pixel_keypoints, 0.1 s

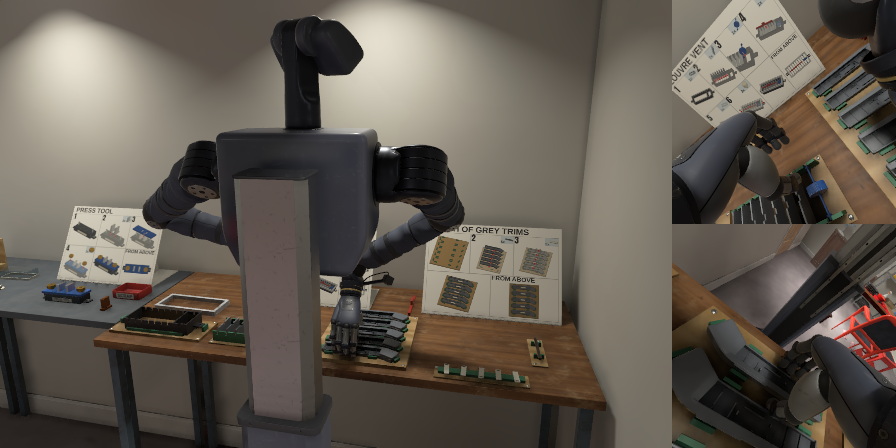R 46 336 1398, 2 97 25, -20 25 -95, 46, tips 15 16 124, 21 78 125, 4 76 125, -12 76 122, -28 79 110. L -119 216 1487, 2 97 26, -29 25 -92, 44, tips 15 -18 124, 21 -76 125, 4 -76 125, -13 -77 122, -28 -79 109. Base. Camera 705, -2 -97 -25

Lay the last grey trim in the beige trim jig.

R515615498518667501514686495t500500500i499499501m500500500r500500500l500500500 L456551500454617497463603503t500500500i500500500m500500500r500499500l500500500 B500500500
